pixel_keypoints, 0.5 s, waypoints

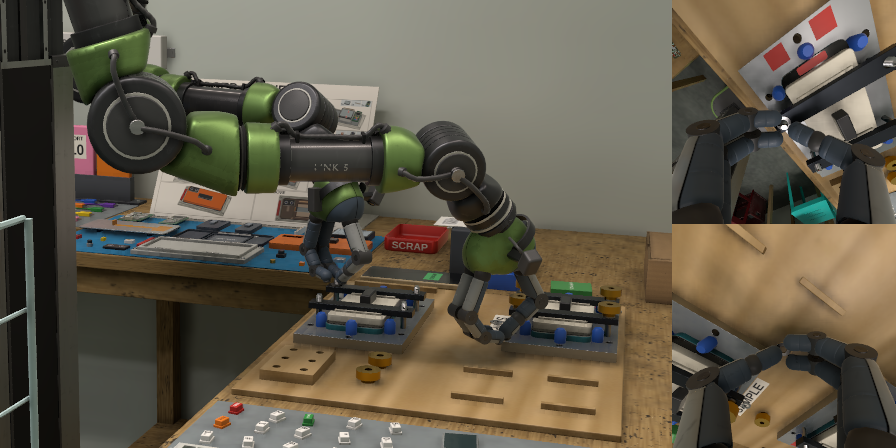R 194 139 1286, 2 98 22, -91 11 -40, 2, tips 0 -11 129, 12 8 130, -12 8 130. L 1 80 1454, 0 99 16, 60 13 -79, 5, tips 0 13 129, 12 -11 130, -12 -7 129. Base. Camera 411, 3 -98 -20

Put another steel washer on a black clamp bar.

R578466538583606538572610538t500505497i500497498m500497498 L500443499509578495493571502t500506501i500494500m500491501 B500500500
